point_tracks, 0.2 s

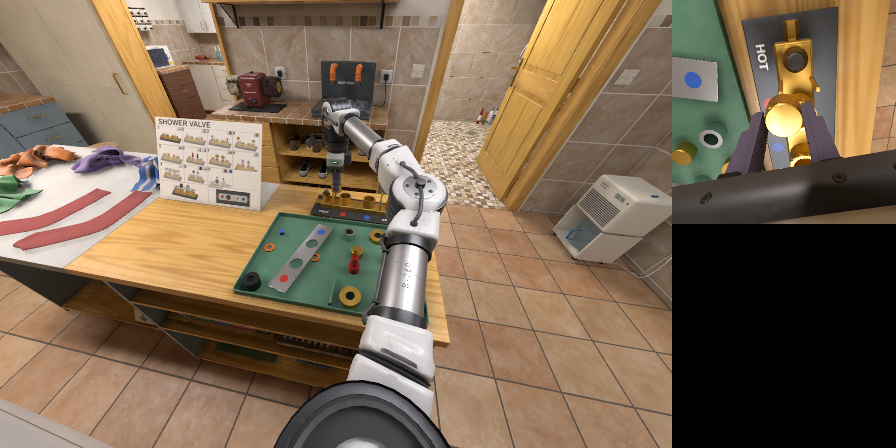R 2 -133 750, 0 74 67, 11 -67 74, 34. Base. Camera 1381, 0 -74 -67
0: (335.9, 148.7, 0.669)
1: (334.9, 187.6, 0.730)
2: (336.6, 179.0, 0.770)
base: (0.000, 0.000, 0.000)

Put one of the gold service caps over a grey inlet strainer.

0: (325.3, 148.5, 0.690)
1: (327.0, 183.6, 0.764)
2: (326.1, 180.4, 0.779)
